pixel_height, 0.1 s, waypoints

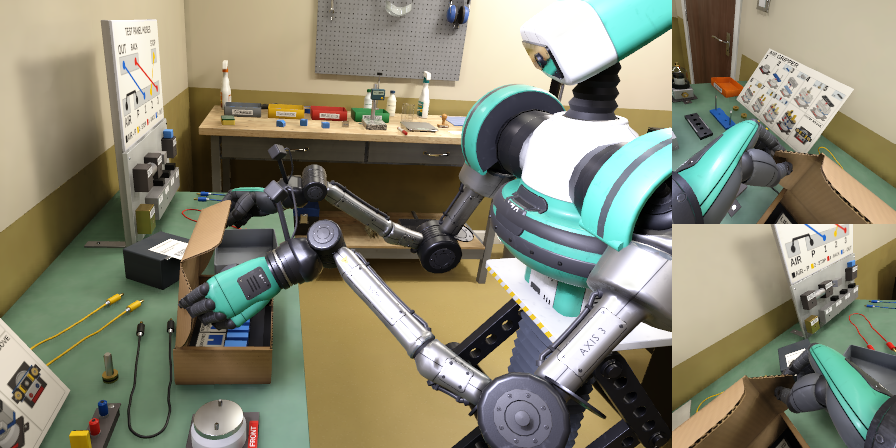R -222 398 913, -64 57 -52, -64 -2 77, 0, tips 15 41 124, 17 52 125, 6 45 63, -10 43 56, -22 42 50. L -191 395 626, -74 57 37, 45 1 89, 0, tips 14 -42 124, 17 -54 125, 7 -45 63, -10 -43 56, -22 -42 51. Base. Camera 570, 2 38 92, 100 -6 0

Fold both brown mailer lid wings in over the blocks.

R215227172508515490500t506527487i504473485m500499500r500500500l501499501 L194297176493485488500t508472487i505527486m500500500r500500500l501501500
